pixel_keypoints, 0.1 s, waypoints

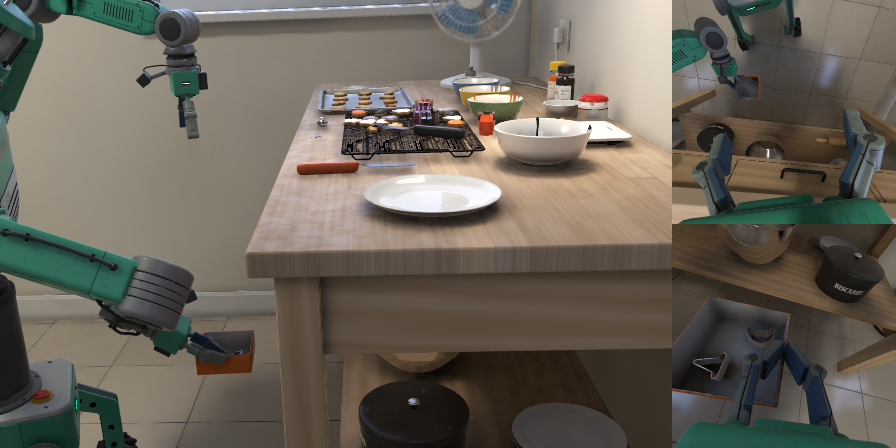R -234 269 1473, 85 49 21, 5 32 -95, 3. L -313 -195 1549, 4 95 32, -31 -30 90, 116. Base. Camera 829, -4 -95 -32

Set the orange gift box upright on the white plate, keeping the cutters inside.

R332655501385693498384699502 L348278501349354501358372501 B492485502
